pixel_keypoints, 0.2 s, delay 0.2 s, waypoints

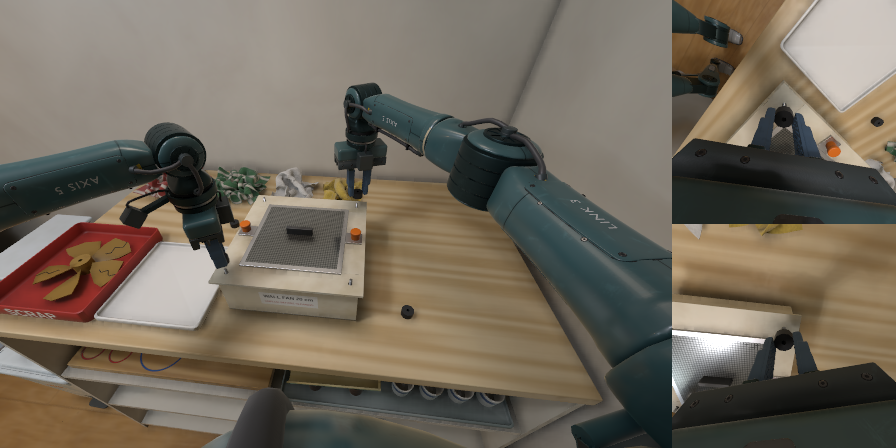R 55 -86 667, 0 76 65, 97 -15 18, 26. L -219 58 499, 0 76 65, -42 -59 69, 25. Base. Camera 532, 0 -76 -65

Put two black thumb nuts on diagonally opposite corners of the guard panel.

R523394525516460526523458519 L367484535386552512387562548 B500500500
